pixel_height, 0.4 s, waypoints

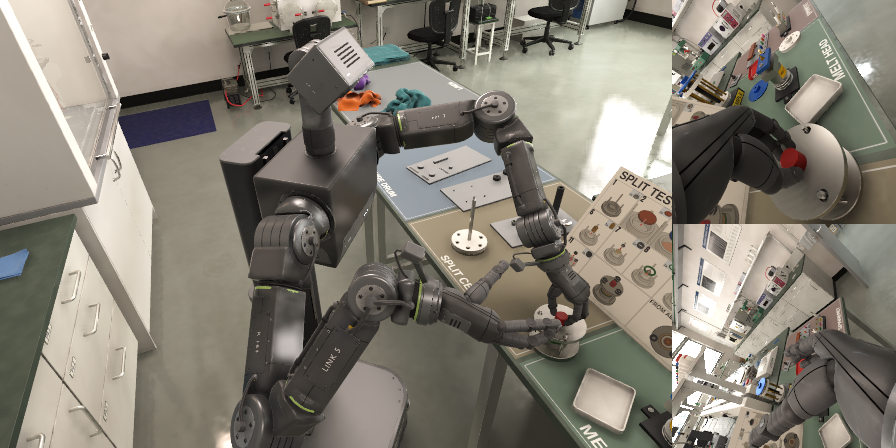R 216 443 404, 91 -5 40, 40 27 -88, 81, tips 13 -10 103, 18 89 104, 3 90 105, -11 90 102, -24 88 86. L 424 757 628, 0 100 -1, -65 1 76, 17, tips 14 -24 105, 21 -55 105, 4 -52 105, -8 -36 47, -18 -35 43. Base. Camera 852, -5 60 80, 100 8 0

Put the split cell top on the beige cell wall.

R525295408 L561314095500499500508t500504500i500495500m500495500r500501501l500501501 B500500500
